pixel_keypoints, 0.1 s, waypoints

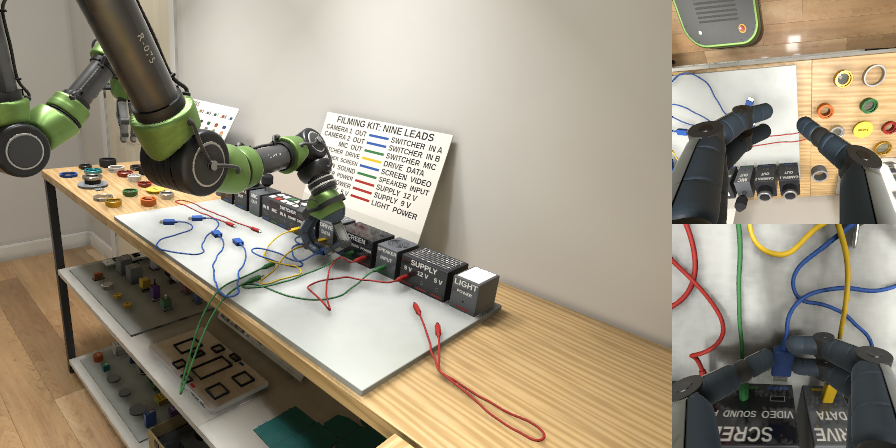R -32 67 1075, -9 93 36, -81 -28 52, 11, tips 0 -17 129, 12 11 130, -12 13 131. L -524 -224 1192, -8 94 33, -56 -31 77, 24, tips 0 21 146, 12 -19 147, -12 -20 147. Base. Camera 447, 7 -94 -33

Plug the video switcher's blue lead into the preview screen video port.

R491469501490546504483542499t500505498i500497498m500495498 L288291499289362502293368497t500500500i500500499m500500500 B500500500
